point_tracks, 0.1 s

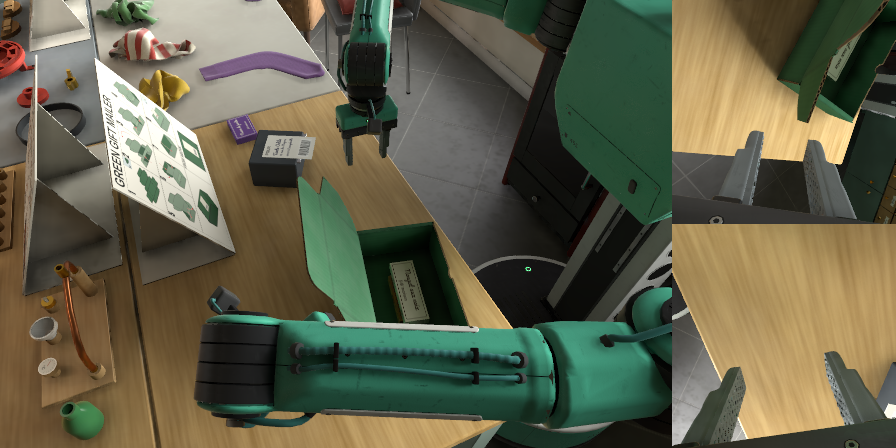R 62 -144 982, 4 64 77, -96 24 -15, 62. L -8 171 589, 35 26 90, 75 -65 -11, 32. Base. Camera 798, -3 -64 -77
0: (365.6, 105.5, 0.890)
1: (383.8, 149.3, 0.988)
2: (346.1, 158.0, 0.976)
10: (285.7, 360.9, 0.481)
11: (344.3, 347.1, 0.587)
12: (312.8, 373.2, 0.592)
base: (0.000, 0.000, 0.000)

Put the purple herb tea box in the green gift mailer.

0: (335.9, 92.5, 0.927)
1: (356.1, 135.4, 1.027)
2: (319.7, 144.2, 1.013)
10: (285.4, 360.8, 0.481)
11: (344.0, 347.0, 0.586)
12: (312.6, 373.1, 0.592)
